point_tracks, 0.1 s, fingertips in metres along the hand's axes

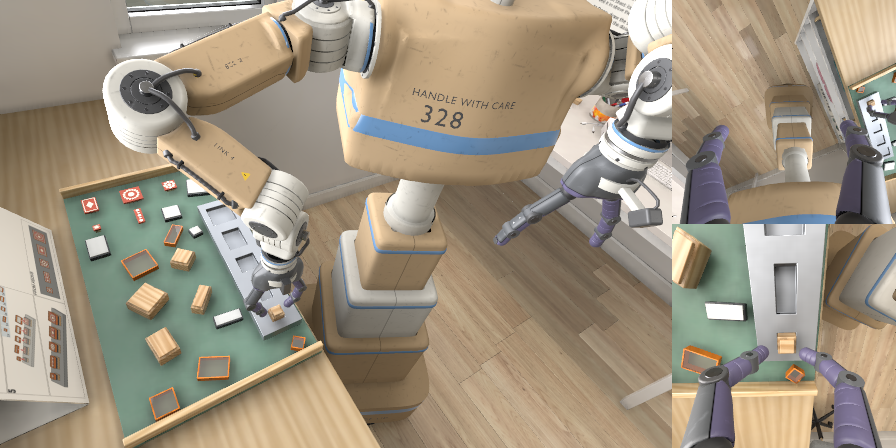R -117 160 783, -15 67 73, 88 -26 41, 35, tips 0 -26 146, 0 26 146. L 302 19 562, -15 66 74, -98 -3 -17, 126, tips 0 75 146, 0 -74 147. Base. Camera 767, 15 -66 -74
0: (277.2, 269.2, 0.696)
1: (261.2, 310.0, 0.772)
2: (287.7, 300.4, 0.795)
3 thumb: (0.000, -0.026, 0.146)
4 index: (0.000, 0.026, 0.146)
10: (606.7, 172.2, 0.474)
11: (503.5, 235.9, 0.549)
12: (596.9, 238.0, 0.575)
13 thumb: (0.000, 0.075, 0.146)
14 index: (0.000, -0.074, 0.147)
base: (0.000, 0.000, 0.000)

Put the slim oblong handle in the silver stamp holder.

0: (258.5, 261.6, 0.691)
1: (243.3, 301.7, 0.770)
2: (272.4, 295.5, 0.788)
10: (606.2, 172.0, 0.474)
11: (503.1, 235.7, 0.549)
12: (596.6, 237.8, 0.575)
